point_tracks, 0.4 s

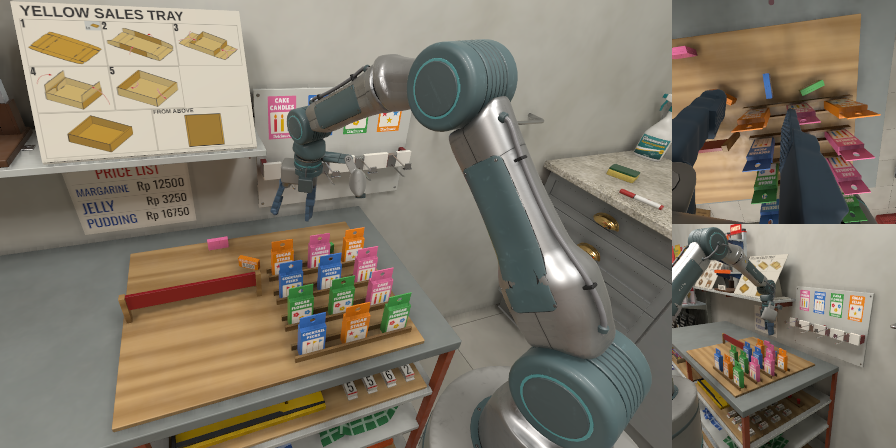R -78 -26 954, -9 75 66, 99 11 1, 68. Base. Camera 1507, 7 -82 -57
0: (306.5, 173.5, 0.875)
1: (287.4, 211.0, 0.954)
2: (321.6, 214.7, 0.955)
base: (0.000, 0.000, 0.000)

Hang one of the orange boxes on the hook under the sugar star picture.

0: (298.3, 177.1, 0.871)
1: (285.2, 211.9, 0.962)
2: (311.2, 225.9, 0.922)
